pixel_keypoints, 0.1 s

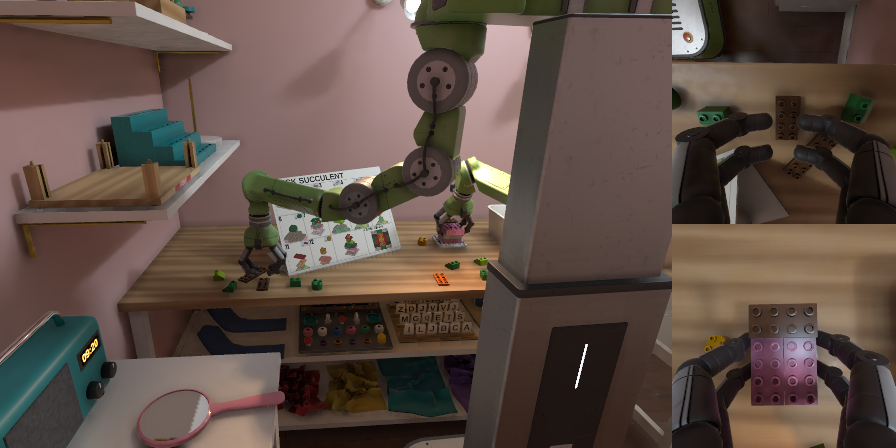R 404 18 1418, -4 71 70, 100 -3 9, 59, tips 18 -37 146, 18 37 146, -18 37 146, -18 -37 146. L -205 140 1144, 0 94 34, -100 2 -5, 22, tips 18 19 131, 18 -19 130, -18 -19 131, -18 18 131. Base. Camera 562, 0 -94 -34

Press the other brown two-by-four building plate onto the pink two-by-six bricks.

R622474473605513475623511474t500508498i500487498m500485498r500516497 L425514501422572501434572500t500500500i500500500m500501500r500500500 B500500500
